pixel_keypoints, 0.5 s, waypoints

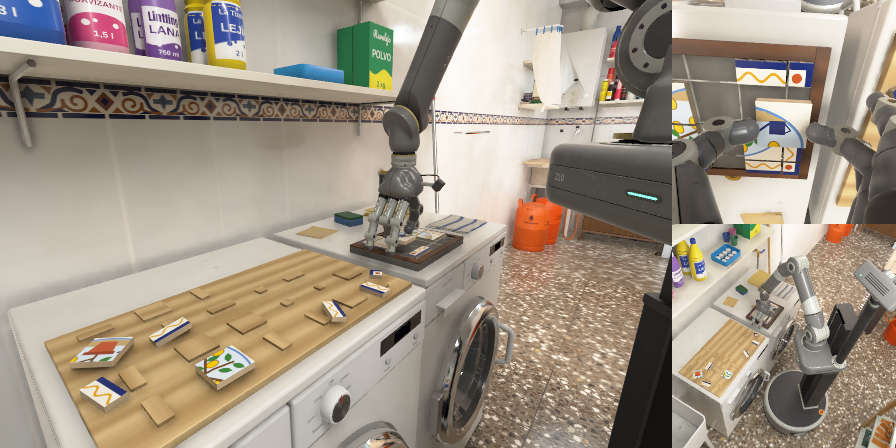R 165 29 864, 2 96 28, -66 22 -72, 46, tips 0 -37 159, 30 94 176, 0 32 161, -30 95 176. Base. Camera 324, -1 -96 -27

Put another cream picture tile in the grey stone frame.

R571454524575517517564526531t500507497i500500500m500489496r500500500 B500500500
